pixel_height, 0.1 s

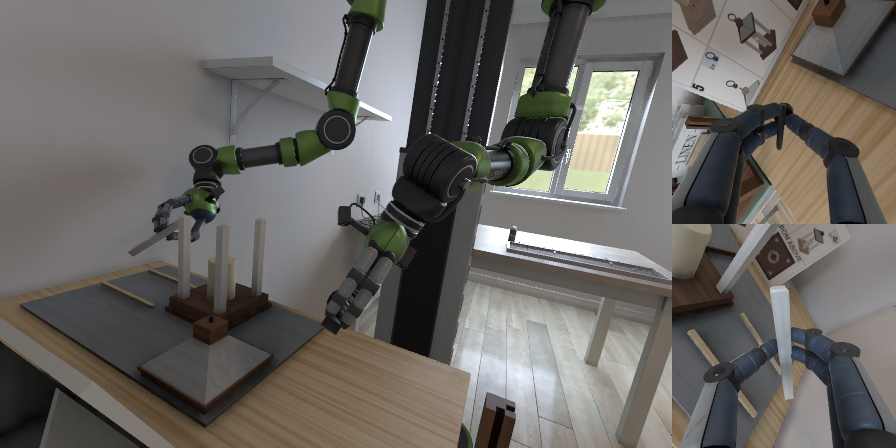R -336 188 667, -21 35 -91, -59 -79 -17, 7, tips 0 -13 144, 12 12 146, -12 12 146. L 28 196 392, -49 69 -53, -8 57 82, 5, tips 0 10 145, 12 -12 148, -12 -11 147. Base. Camera 314, 2 20 98, 99 -11 0

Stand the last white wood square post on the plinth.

R168229128488514483493t500526485i500475487m500476487 L340308117490523499495t500470481i500527485m500526486 B500500500
